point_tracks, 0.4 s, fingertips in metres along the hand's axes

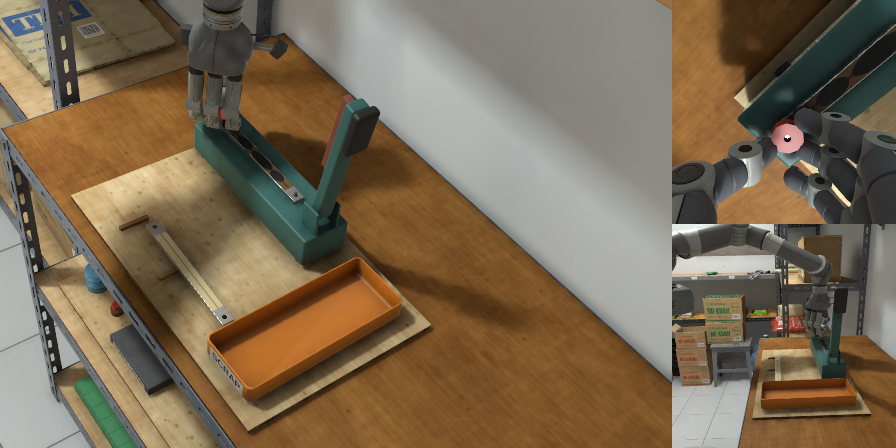R -193 -191 1521, -11 69 72, -14 70 -70, 17, tips 0 -18 174, 30 18 177, 0 21 178, -30 11 175. Base. Camera 1086, 11 -69 -72
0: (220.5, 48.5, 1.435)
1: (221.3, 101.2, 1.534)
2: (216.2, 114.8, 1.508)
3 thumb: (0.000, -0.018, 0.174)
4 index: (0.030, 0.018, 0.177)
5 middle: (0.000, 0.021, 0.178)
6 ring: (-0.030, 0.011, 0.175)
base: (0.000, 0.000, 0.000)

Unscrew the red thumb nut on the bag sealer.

0: (221.2, 51.9, 1.428)
1: (215.8, 108.2, 1.518)
2: (223.7, 115.0, 1.509)
3 thumb: (0.000, -0.001, 0.167)
4 index: (0.030, 0.008, 0.174)
5 middle: (0.000, 0.006, 0.173)
6 ring: (-0.030, 0.008, 0.174)
base: (0.000, 0.000, -0.001)
